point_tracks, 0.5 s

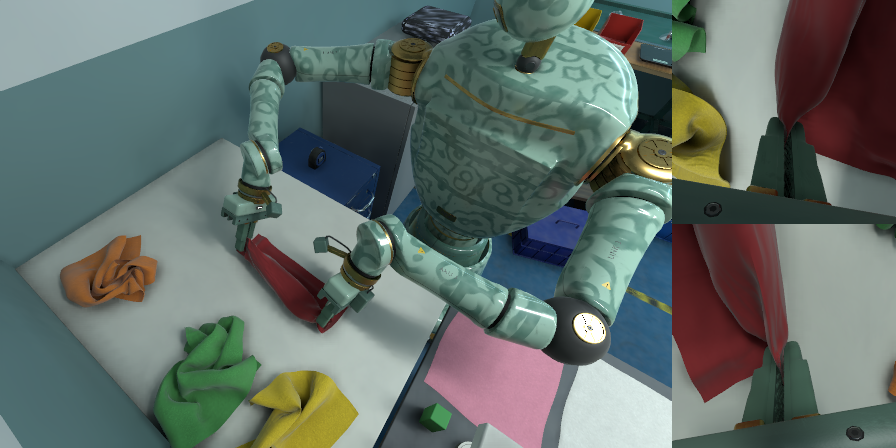R -214 46 694, -31 87 39, -54 18 -82, 3. L -22 185 596, -47 75 46, 55 -17 82, 3. Base. Camera 1405, 4 -61 -79
0: (251.8, 196.0, 0.646)
1: (245.4, 242.1, 0.703)
2: (237.3, 244.5, 0.684)
10: (354.4, 276.1, 0.540)
11: (327.3, 314.7, 0.605)
12: (320.5, 319.7, 0.586)
base: (0.000, 0.000, 0.000)

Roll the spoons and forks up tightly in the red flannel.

0: (259.0, 204.3, 0.681)
1: (240.0, 250.9, 0.705)
2: (233.6, 250.9, 0.686)
10: (356.4, 281.0, 0.575)
11: (320.6, 324.2, 0.608)
12: (315.7, 326.6, 0.588)
